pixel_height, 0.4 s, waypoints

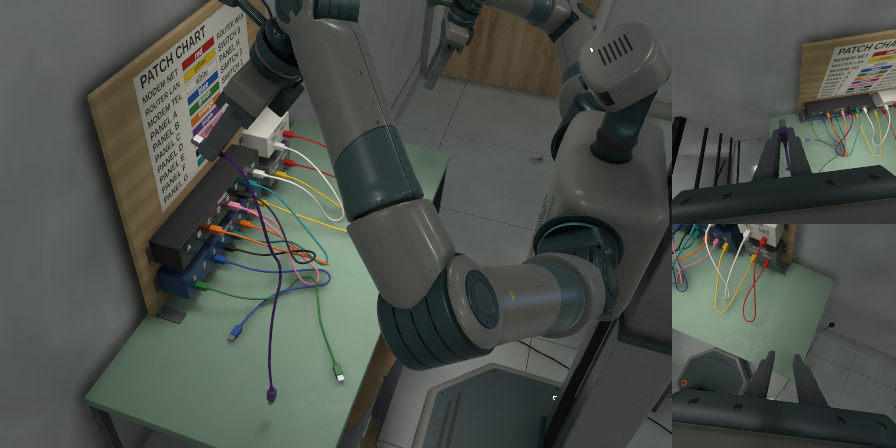R 252 783 1412, -31 95 2, 9 0 100, 34. L -152 480 681, -53 82 19, 34 0 94, 14. Base. Camera 1054, 1 67 74, 100 -2 0

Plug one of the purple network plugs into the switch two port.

R428079271500500500500 L213144574500500500486 B500500500
